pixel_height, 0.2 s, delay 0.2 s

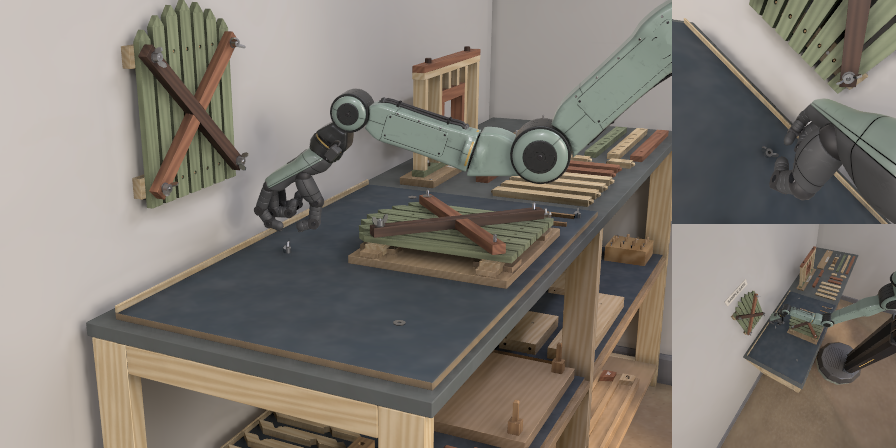R -96 531 1684, 1 100 0, -96 1 27, 12, tips 22 34 129, 23 78 131, 8 52 89, -14 48 80. Base. Camera 580, -1 29 96, 100 2 0

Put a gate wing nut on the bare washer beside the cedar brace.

R287233044500500501501t500500500i500500500m500500500r500500499 B500500500
